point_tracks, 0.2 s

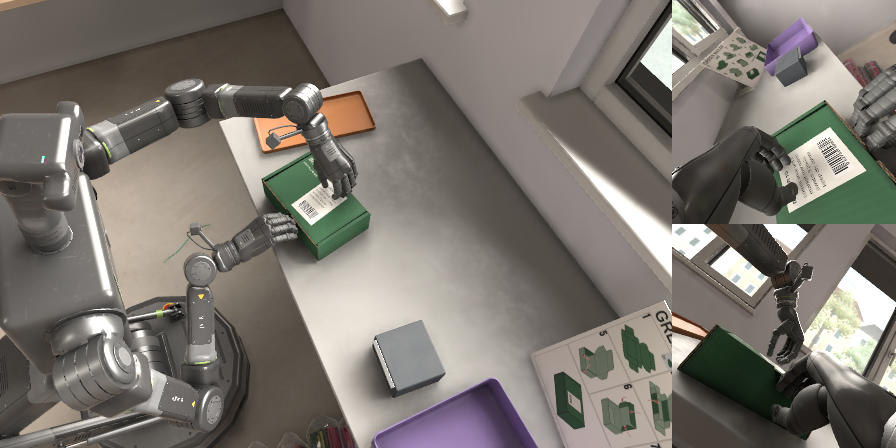R -123 10 1157, 66 -4 75, 54 -67 -52, 17, tips 15 30 125, 21 63 125, 4 63 125, -12 64 122, -27 66 109. L -13 -85 1156, 0 51 86, -67 -64 38, 24, tips 15 -28 124, 21 -66 125, 4 -67 125, -12 -66 121, -28 -68 109. Base. Camera 1817, 1 -50 -87
0: (243.9, 230.0, 1.067)
1: (280.3, 232.3, 1.167)
2: (287.8, 222.1, 1.147)
3: (0.015, 0.030, 0.125)
4: (0.021, 0.063, 0.125)
5: (0.004, 0.063, 0.125)
6: (-0.012, 0.064, 0.122)
7: (-0.027, 0.066, 0.109)
10: (329.3, 156.6, 1.053)
11: (323.7, 182.4, 1.165)
12: (335.9, 193.5, 1.148)
13: (0.015, -0.028, 0.124)
14: (0.021, -0.066, 0.125)
15: (0.004, -0.067, 0.125)
16: (-0.012, -0.066, 0.121)
17: (-0.028, -0.068, 0.109)
base: (0.000, 0.000, 0.000)

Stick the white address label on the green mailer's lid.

0: (243.9, 230.0, 1.067)
1: (280.2, 232.4, 1.167)
2: (287.8, 222.0, 1.147)
4: (0.021, 0.063, 0.126)
7: (-0.028, 0.066, 0.109)
10: (328.9, 158.9, 1.061)
11: (321.9, 182.6, 1.176)
12: (337.7, 197.1, 1.154)
13: (0.015, -0.021, 0.124)
14: (0.021, -0.073, 0.125)
15: (0.004, -0.073, 0.125)
16: (-0.012, -0.073, 0.121)
17: (-0.028, -0.076, 0.109)
